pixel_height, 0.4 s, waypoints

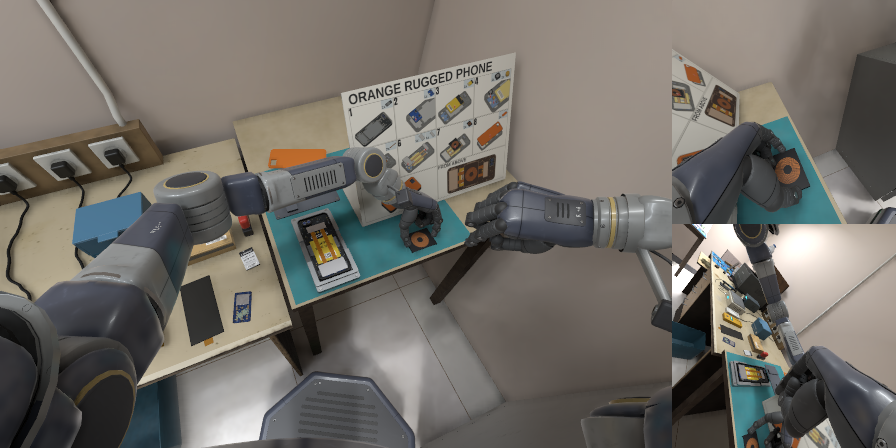R 203 381 226, -37 89 27, -88 -43 20, 0, tips 21 44 80, 17 48 124, 6 43 74, -10 40 66, -22 39 60. L 196 586 357, 17 91 -39, -93 1 -37, 35, tips 15 -12 125, 15 -81 126, 6 -44 75, -10 -40 66, -21 -39 59. Base. Head 6 56. Camera 603, 0 83 56, 100 0 0

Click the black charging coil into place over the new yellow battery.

R472239222t500500500i500500500m500499500r500500500l500500500 L420236014500500500480t500494500i500506500m500500500r500499499l500500499 B500500500 E499500
